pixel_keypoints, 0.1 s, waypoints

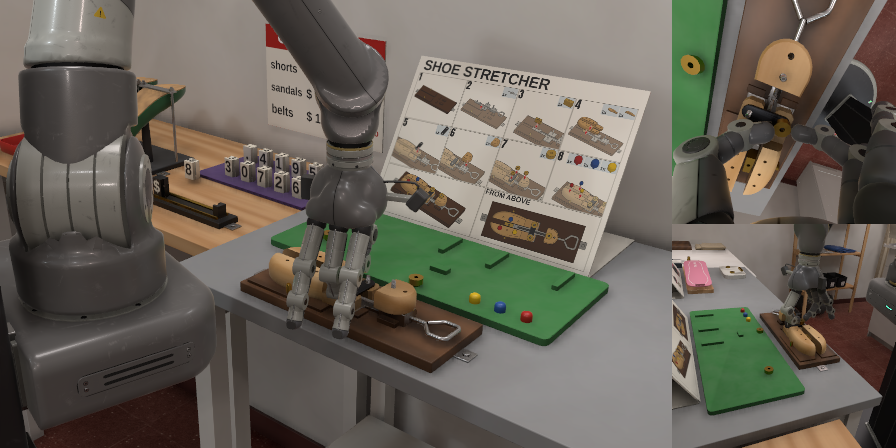R 16 85 1077, -1 92 39, -35 36 -86, 18, tips 0 -23 158, 30 111 168, 0 18 159, -30 111 167. Camera 547, 1 -92 -39

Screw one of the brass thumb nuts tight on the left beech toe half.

R513469500505582501519602499t500500500i500503498m500500500r500503498
